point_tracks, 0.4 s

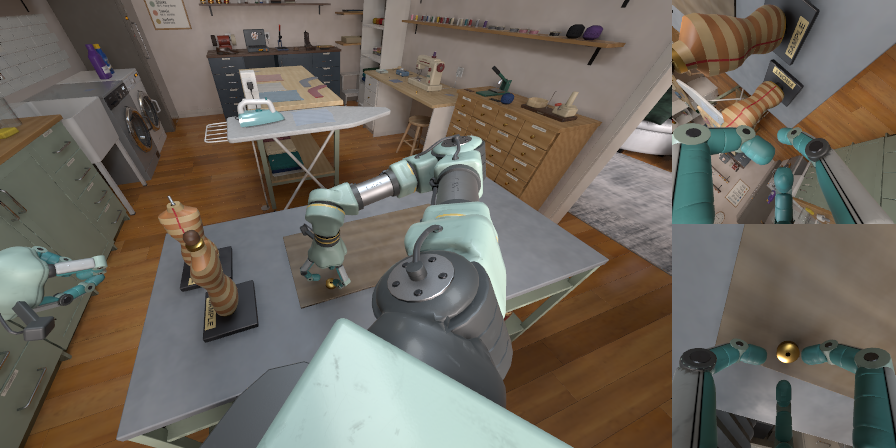R -21 144 670, 0 74 68, 97 -15 17, 42, tips 0 -29 133, 25 15 133, -26 14 133. L -422 93 430, 10 14 98, -12 98 -13, 9, tips 0 0 147, 17 -9 108, -16 -10 108. Base. Head -59 42. Camera 602, 0 -74 -67
0: (326.4, 246.0, 0.589)
1: (316.0, 278.0, 0.665)
2: (338.3, 273.6, 0.676)
3: (0.000, -0.029, 0.133)
4: (0.025, 0.015, 0.133)
5: (-0.026, 0.014, 0.133)
10: (-8.1, 282.9, 0.312)
11: (91.0, 284.7, 0.428)
12: (95.2, 267.7, 0.432)
13: (0.000, 0.000, 0.147)
14: (0.017, -0.009, 0.108)
15: (-0.016, -0.010, 0.108)
base: (0.000, 0.000, 0.000)
head: (-1.026, 0.735)

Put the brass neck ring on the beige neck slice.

0: (329.2, 247.5, 0.591)
1: (318.5, 279.2, 0.667)
2: (340.9, 274.8, 0.678)
10: (-8.1, 282.8, 0.312)
11: (91.0, 284.7, 0.429)
12: (95.3, 267.6, 0.432)
14: (0.017, -0.010, 0.108)
15: (-0.016, -0.009, 0.108)
